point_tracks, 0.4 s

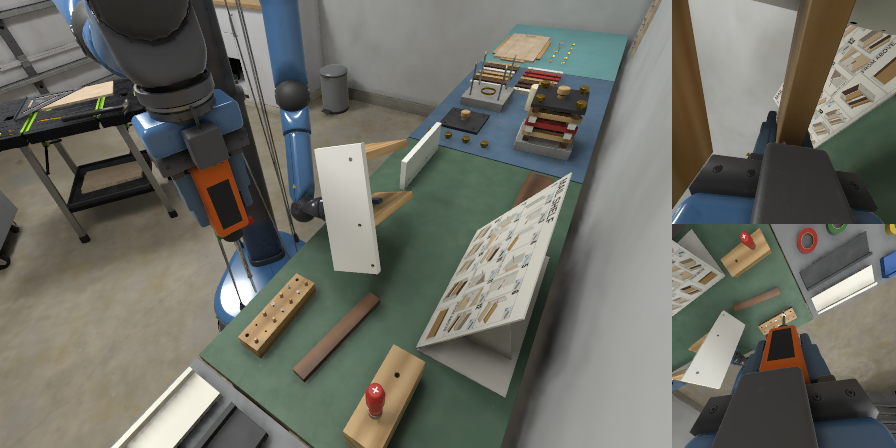R -140 -26 428, 7 72 69, -80 46 -39, 46. L 102 -41 875, 86 0 -50, 15 95 26, 22. Base. Camera 1557, -7 -71 -70
0: (184.0, 109.4, 0.345)
1: (244.7, 190.7, 0.441)
2: (194.5, 214.1, 0.415)
10: (334.4, 207.4, 0.935)
11: (376.9, 214.5, 0.880)
12: (374.9, 198.2, 0.869)
base: (0.000, 0.000, 0.000)

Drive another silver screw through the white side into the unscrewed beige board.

0: (184.8, 106.1, 0.346)
1: (242.0, 189.6, 0.440)
2: (199.0, 209.5, 0.418)
10: (330.9, 209.4, 0.924)
11: (373.7, 215.6, 0.872)
12: (374.7, 207.8, 0.875)
